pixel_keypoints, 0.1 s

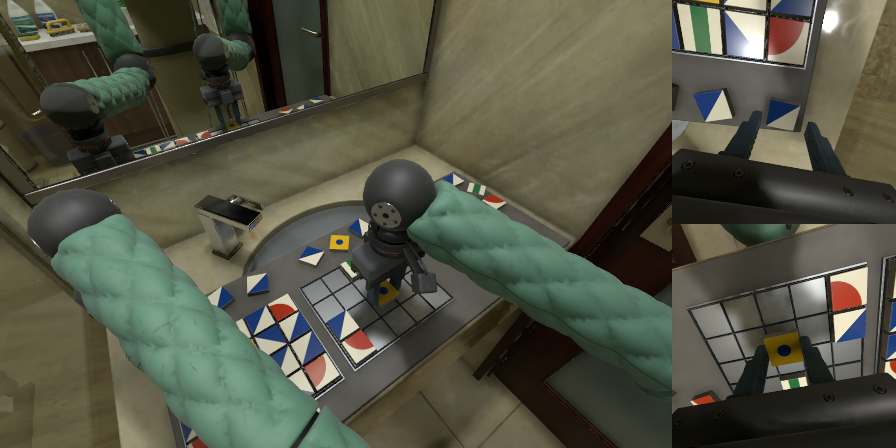R 84 112 525, 3 71 70, -83 41 -38, 39. L -295 151 505, 3 71 70, -89 34 -31, 54. Camera 510, -3 -71 -70

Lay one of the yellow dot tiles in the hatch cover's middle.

R554529507559586504535609508 L286572508
